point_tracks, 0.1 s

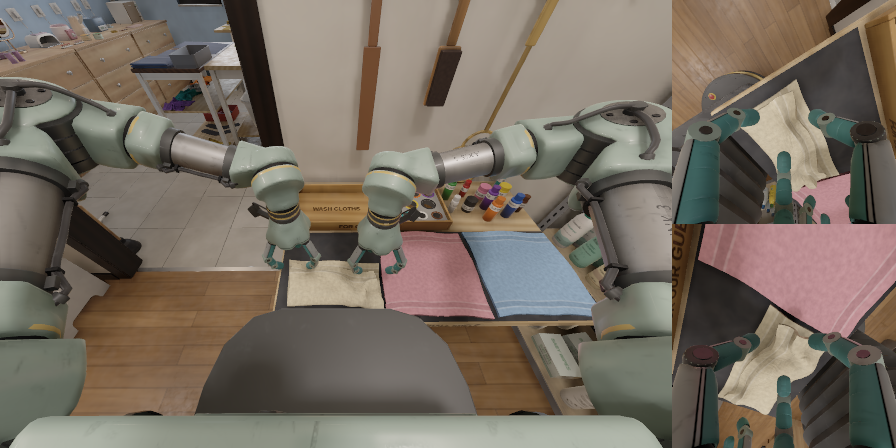R 88 89 531, 0 67 74, 0 74 -67, 62, tips 0 -39 147, 34 20 146, -34 19 147. L -97 79 538, 0 67 75, -1 -75 67, 63, tips 0 39 147, 34 -20 147, -34 -19 146. Base. Head 0 49. Camera 542, 0 -66 -75
0: (379.6, 227.6, 0.442)
1: (370.3, 246.6, 0.559)
2: (374.2, 276.4, 0.503)
3: (0.000, -0.039, 0.147)
4: (0.034, 0.020, 0.146)
5: (-0.034, 0.019, 0.147)
10: (286.6, 222.6, 0.449)
11: (296.6, 242.2, 0.566)
12: (292.7, 271.2, 0.511)
13: (0.000, 0.039, 0.147)
14: (0.034, -0.020, 0.147)
15: (-0.034, -0.019, 0.146)
base: (0.000, 0.000, 0.000)
head: (0.000, 0.849)

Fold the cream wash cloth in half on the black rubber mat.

0: (380.4, 225.2, 0.438)
1: (370.8, 244.0, 0.556)
2: (374.8, 273.9, 0.502)
10: (285.4, 221.2, 0.443)
11: (295.8, 240.9, 0.560)
12: (291.8, 270.2, 0.506)
15: (-0.033, -0.019, 0.146)
